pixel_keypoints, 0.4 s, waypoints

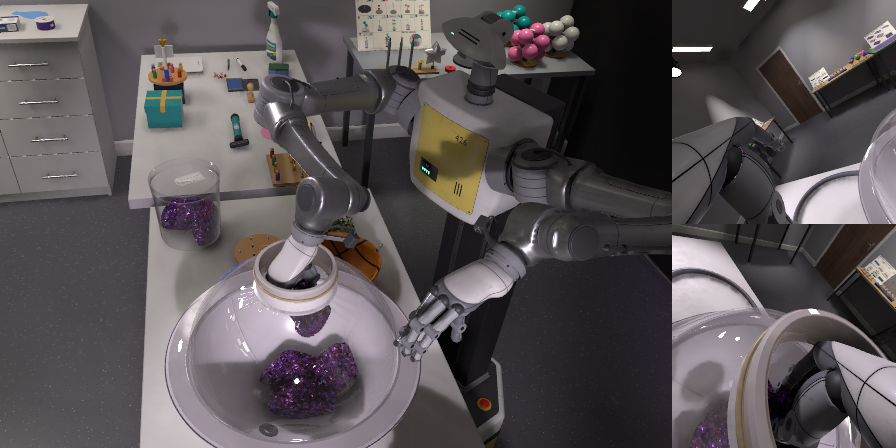R -69 156 1181, 15 66 73, -78 54 -33, 18, tips 15 27 135, 25 62 136, 7 61 136, -11 55 132. L 146 174 917, -35 85 39, 73 -1 68, 104, tips 9 10 133, 25 -112 135, 6 -113 135, -11 -113 131. Base. Camera 1204, 5 -78 -62

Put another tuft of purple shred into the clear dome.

R452566507469616504460626508t501508499i499497499m500497499r500499498 L627572500 B500500500
